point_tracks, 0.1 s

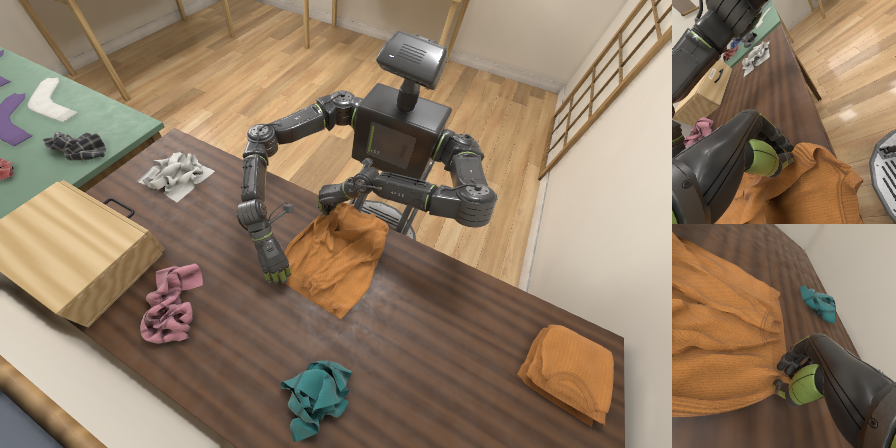R -170 150 940, -2 60 80, 52 69 -50, 15, tips 16 34 123, 21 64 125, 4 64 125, -13 59 122, -28 61 109. L -20 -61 1051, -8 55 83, 95 29 -10, 0, tips 15 -38 124, 21 -52 126, 3 -49 125, -13 -47 122, -28 -49 109. Base. Camera 886, 5 -56 -83
0: (275.8, 250.6, 0.844)
1: (278.7, 266.3, 0.949)
2: (283.4, 274.8, 0.931)
3: (0.016, 0.034, 0.123)
4: (0.021, 0.064, 0.125)
5: (0.004, 0.064, 0.125)
6: (-0.013, 0.059, 0.122)
7: (-0.028, 0.061, 0.109)
10: (331.6, 183.2, 0.951)
11: (331.9, 206.6, 1.050)
12: (326.6, 205.0, 1.052)
13: (0.015, -0.038, 0.124)
14: (0.021, -0.052, 0.126)
15: (0.003, -0.049, 0.125)
16: (-0.013, -0.047, 0.122)
17: (-0.028, -0.049, 0.109)
base: (0.000, 0.000, 0.000)

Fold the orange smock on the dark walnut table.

0: (275.7, 251.1, 0.848)
1: (279.5, 268.1, 0.950)
2: (282.5, 273.5, 0.939)
3: (0.017, 0.048, 0.118)
4: (0.021, 0.055, 0.122)
5: (0.004, 0.059, 0.124)
10: (331.5, 183.3, 0.951)
11: (331.9, 206.6, 1.050)
12: (326.5, 205.0, 1.052)
13: (0.021, -0.080, 0.100)
14: (0.019, -0.027, 0.114)
15: (0.005, -0.038, 0.118)
17: (-0.028, -0.048, 0.109)
